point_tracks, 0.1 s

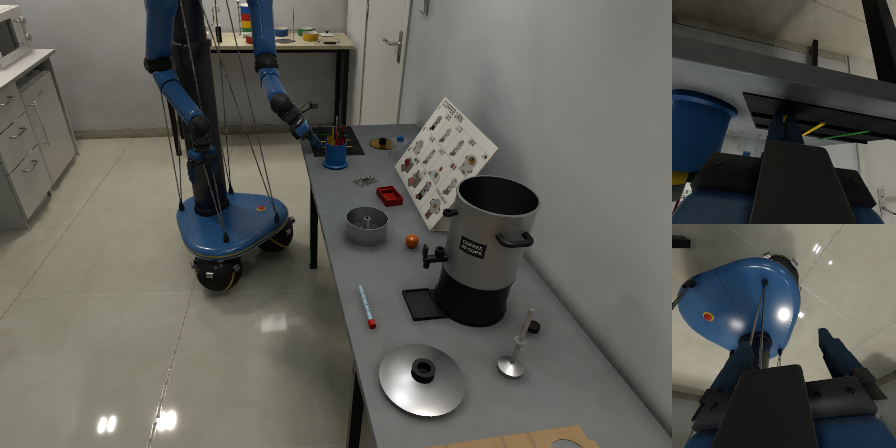R -541 -200 1847, -14 75 64, -65 42 -64, 94. L -67 -307 1772, 61 59 54, -18 -56 81, 5. Base. Camera 1520, 3 -83 -56
0: (200.8, 148.7, 1.770)
1: (213.6, 169.1, 1.884)
2: (190.3, 179.0, 1.811)
10: (297.9, 122.7, 1.707)
11: (317.4, 143.1, 1.782)
12: (318.4, 145.7, 1.762)
base: (0.000, 0.000, 0.000)

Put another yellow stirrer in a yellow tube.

0: (200.8, 148.7, 1.770)
1: (213.6, 169.1, 1.884)
2: (190.3, 178.9, 1.811)
10: (298.0, 122.0, 1.706)
11: (317.5, 142.8, 1.778)
12: (318.3, 144.9, 1.762)
